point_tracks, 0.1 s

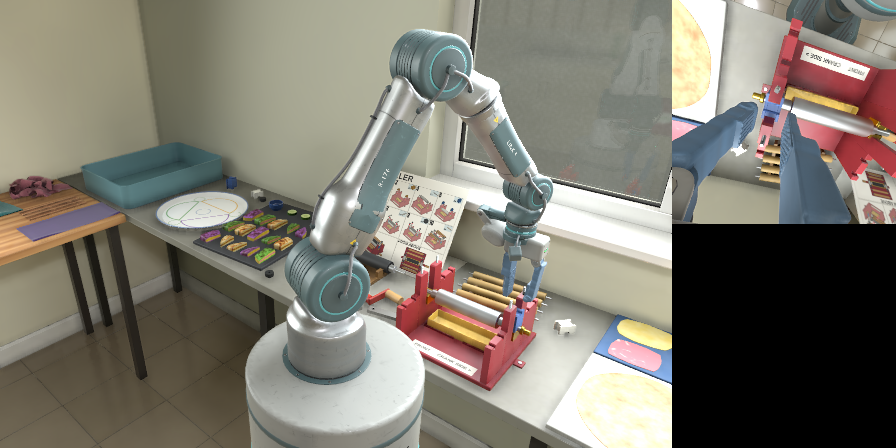R 397 150 1196, 0 90 43, -76 -28 59, 34. Base. Camera 838, 0 -90 -43
0: (517.4, 242.4, 1.145)
1: (521.0, 293.4, 1.181)
2: (498.4, 285.0, 1.212)
base: (0.000, 0.000, 0.000)

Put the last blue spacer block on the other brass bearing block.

0: (512.7, 225.8, 1.154)
1: (516.5, 276.8, 1.190)
2: (494.1, 269.1, 1.221)
